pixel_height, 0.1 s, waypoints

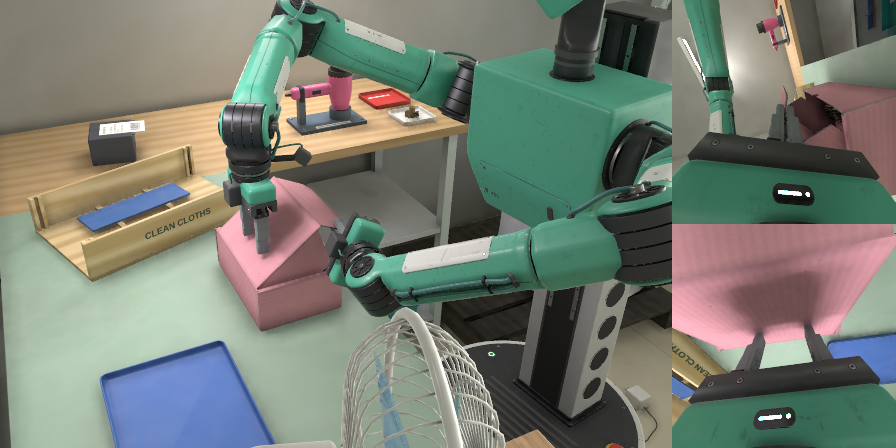R -145 604 990, 0 100 0, 45 0 -89, 59. L 2 582 985, -26 10 96, -41 89 -20, 2. Base. Camera 733, 0 50 86, 100 1 0

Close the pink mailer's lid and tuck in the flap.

R254236128500501500500 L341215172524500453522 B500500500
